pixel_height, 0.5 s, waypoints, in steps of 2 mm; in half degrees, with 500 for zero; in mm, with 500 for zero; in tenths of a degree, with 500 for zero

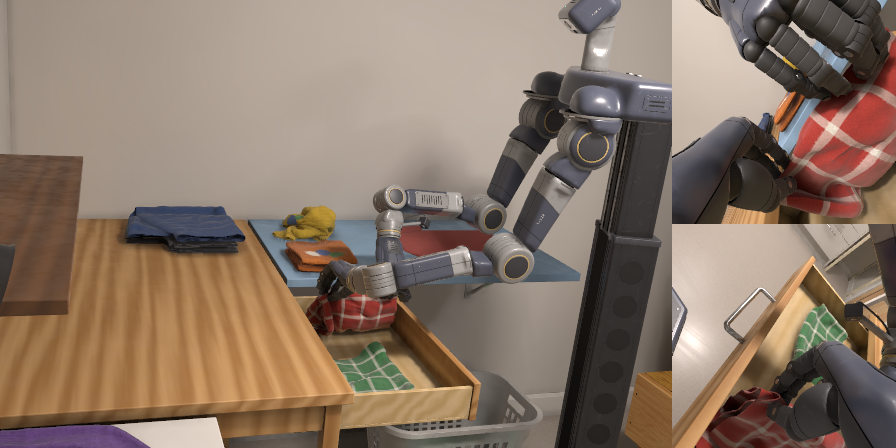R 187 662 1763, -17 98 9, 28 13 -95, 0, tips 18 35 124, 24 52 125, 8 49 126, -13 47 122, -28 49 110. L 49 663 1721, -48 79 39, 7 47 -88, 0, tips 14 -40 124, 19 -58 125, 1 -53 128, -12 -47 122, -27 -49 109. Base. Camera 1493, 2 27 96, 100 -9 0

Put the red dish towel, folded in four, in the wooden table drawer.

R389308402495501496499t501533484i496485493m496489494r500501500l500500500 L333309402502486488500t505468484i500517493m505515492l500500500 B500500500
